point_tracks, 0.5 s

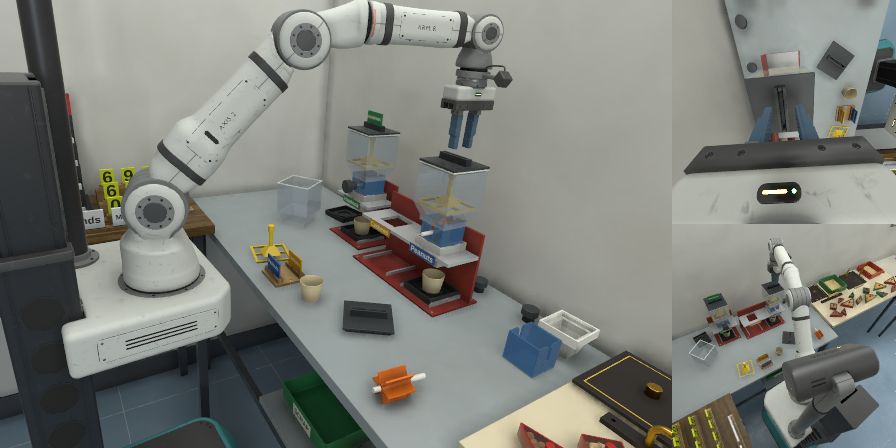R 275 -179 1001, -7 92 38, -86 14 -50, 32. Base. Camera 585, 7 -92 -38
0: (469.7, 85.3, 0.955)
1: (467.9, 141.1, 1.014)
2: (450.9, 142.3, 0.988)
base: (0.000, 0.000, 0.000)

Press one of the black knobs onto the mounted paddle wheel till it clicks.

0: (514.3, 112.8, 0.895)
1: (516.8, 169.8, 0.960)
2: (479.3, 168.3, 0.947)
